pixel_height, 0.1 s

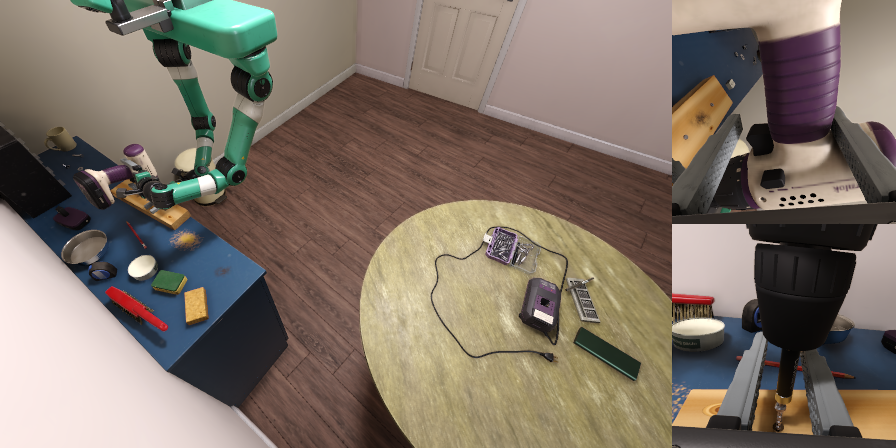R -730 890 794, -59 0 -80, -80 0 59, 30. L -733 724 808, -78 15 61, 8 -94 33, 80. Base. Camera 1017, -1 78 62, 100 2 0

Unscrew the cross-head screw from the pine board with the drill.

R154210106500500500500 L130174282498500499500 B500500500
